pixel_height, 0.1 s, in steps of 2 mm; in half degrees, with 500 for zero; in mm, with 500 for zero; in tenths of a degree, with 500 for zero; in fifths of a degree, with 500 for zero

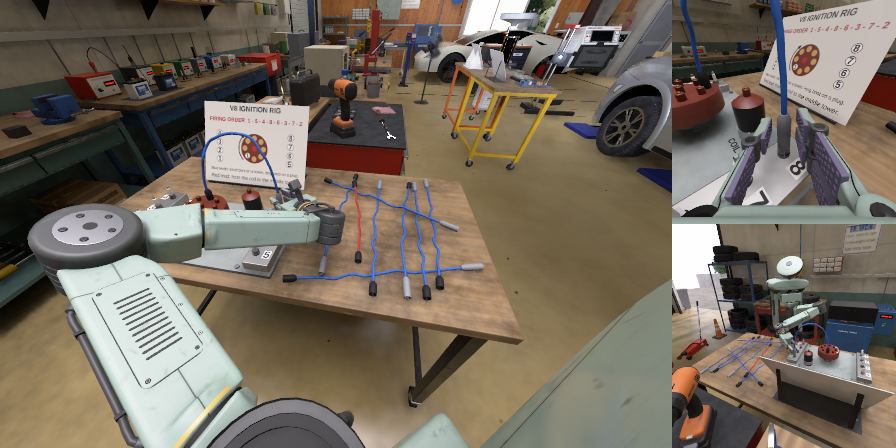R -167 399 566, -61 23 75, 78 -1 63, 31. Base. Head -29 41. Camera 1352, 0 66 75, 100 0 0

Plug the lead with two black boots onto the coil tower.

R279198476500500500503 E500500
